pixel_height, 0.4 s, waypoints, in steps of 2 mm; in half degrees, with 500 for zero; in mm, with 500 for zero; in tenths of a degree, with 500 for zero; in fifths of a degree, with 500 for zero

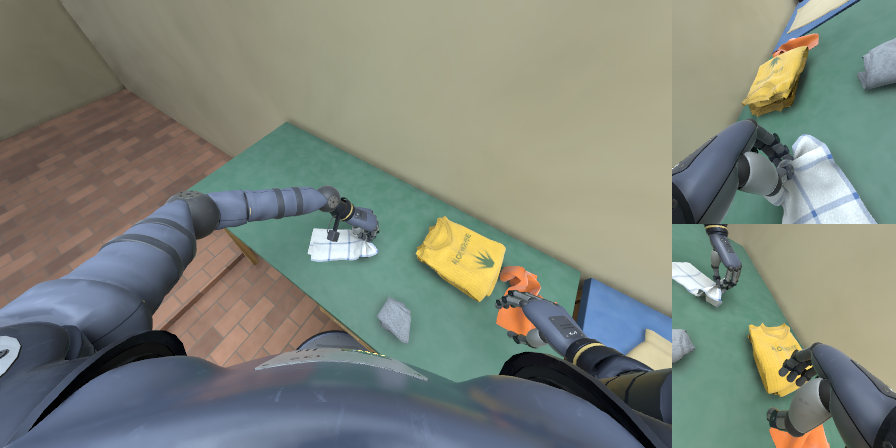R 390 547 84, -1 99 14, -7 -14 99, 45, tips 14 17 124, 21 77 125, 4 77 125, -13 77 122, -28 79 109. L 97 663 359, 9 100 0, -99 9 4, 0, tips 16 -43 122, 21 -57 125, 4 -56 125, -13 -52 122, -28 -54 109. Base. Head 3 58. Camera 1528, 0 85 53, 100 0 0

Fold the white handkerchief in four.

R507319491500500500501t500500500i500501500r500500500l500500500 L358234439499500497500t501492497i500508497m500503499r500501500l500501500 B500500500 E499500
